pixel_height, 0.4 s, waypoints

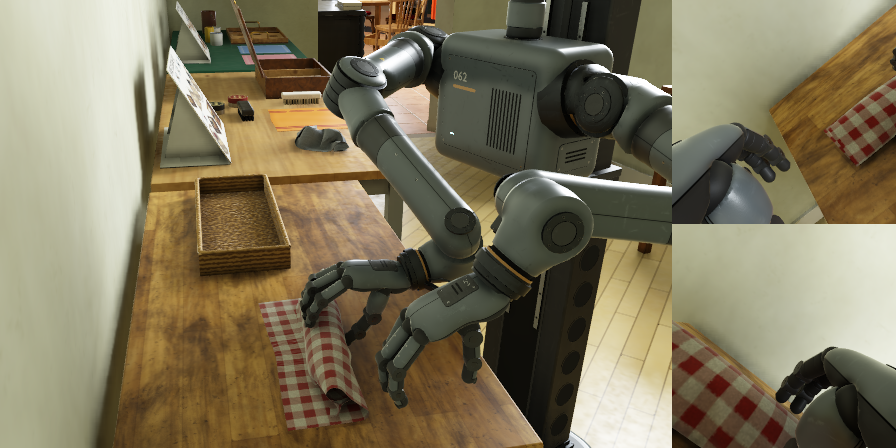R -3 528 835, -58 80 -11, -79 -59 -17, 56, tips 17 9 124, 27 82 125, 6 82 124, -16 82 121. L 114 456 617, -1 100 0, 98 1 18, 74, tips 17 -1 124, 28 -92 125, 6 -92 125, -17 -92 121. Base. Camera 578, 0 40 92, 100 -1 0

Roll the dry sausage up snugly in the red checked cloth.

R326327046501500492480t500504500i500495500m500494500r501490500 L430375122t500500500i500500500m500500500r500500500 B500500500
